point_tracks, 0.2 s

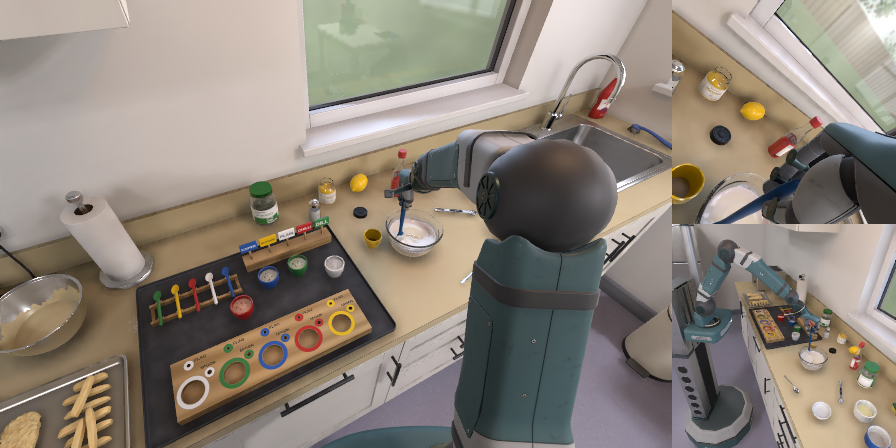R 187 -57 854, 7 65 76, -4 -76 65, 0, tips 15 35 124, 25 51 125, 6 47 125. Base. Head -2 44. Camera 752, 0 -71 -70
0: (409.5, 166.8, 0.762)
1: (405.5, 204.5, 0.847)
2: (404.1, 199.1, 0.860)
3: (0.015, 0.035, 0.124)
4: (0.025, 0.051, 0.125)
5: (0.006, 0.047, 0.125)
base: (0.000, 0.000, 0.000)
head: (-0.028, 0.777)

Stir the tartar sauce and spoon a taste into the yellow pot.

0: (426.5, 174.6, 0.751)
1: (420.4, 212.3, 0.835)
2: (419.3, 206.8, 0.848)
3: (0.019, 0.046, 0.121)
4: (0.020, 0.038, 0.120)
5: (0.006, 0.047, 0.124)
